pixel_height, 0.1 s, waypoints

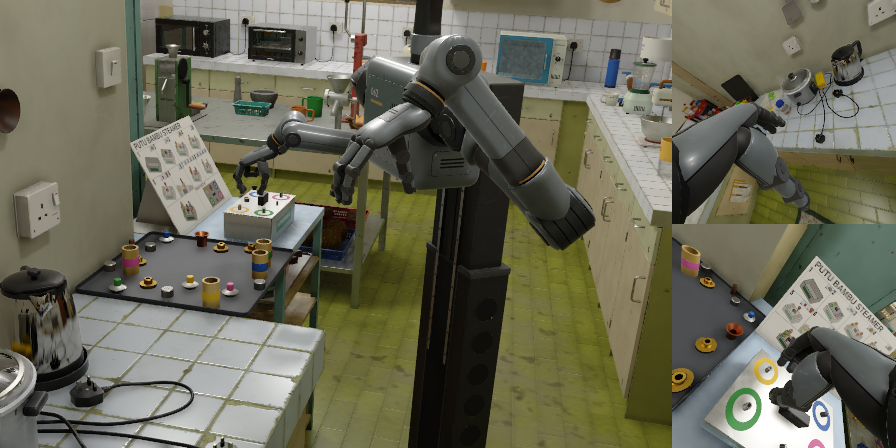R -208 647 2110, -5 100 2, -99 -5 17, 35, tips 17 21 124, 26 72 125, 6 72 124, -13 40 66. L 76 333 1119, 0 100 0, 92 0 38, 96, tips 17 13 122, 29 -106 123, 6 -107 125, -18 -107 121. Base. Camera 791, 2 33 94, 100 -5 0

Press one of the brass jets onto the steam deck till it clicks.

R247210106500503501501t500500500i500500500m500500500r500500500 L374187458
